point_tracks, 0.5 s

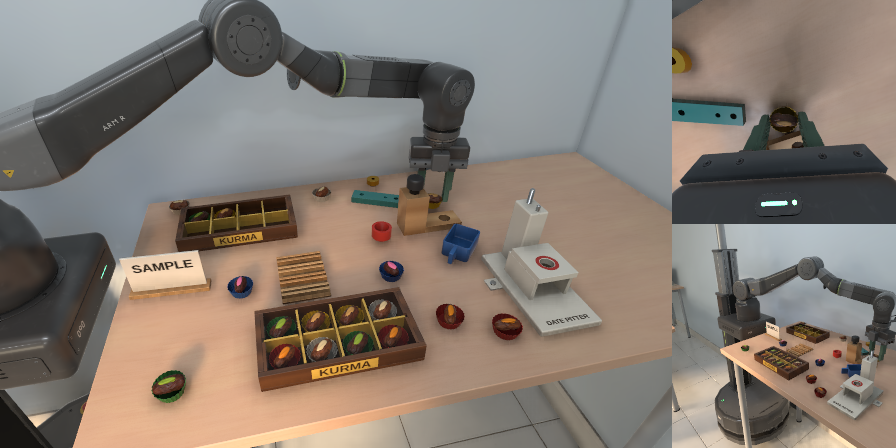R 204 -62 863, 2 82 58, 100 4 -9, 40. Base. Camera 1286, -2 -81 -58
0: (438.8, 140.5, 0.794)
1: (417.2, 193.1, 0.866)
2: (446.3, 194.0, 0.860)
base: (0.000, 0.000, 0.000)

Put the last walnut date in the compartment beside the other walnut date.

0: (414.4, 118.9, 0.763)
1: (394.9, 176.7, 0.830)
2: (423.3, 174.8, 0.834)
